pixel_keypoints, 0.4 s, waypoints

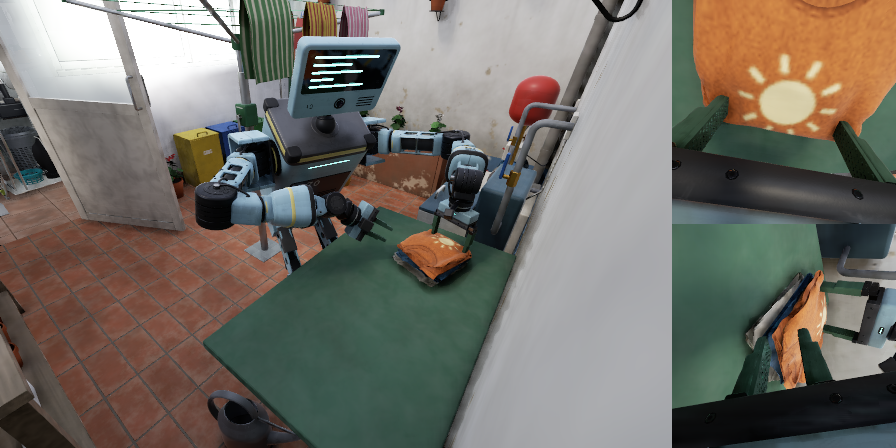R 156 29 953, 82 40 41, 50 -85 -17, 30. L 370 50 977, -4 84 54, -59 -46 67, 110. Base. Camera 1409, 3 -84 -55

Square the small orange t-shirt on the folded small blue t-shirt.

R522484553549522518556508508 L621475501596508501629538501 B500500500
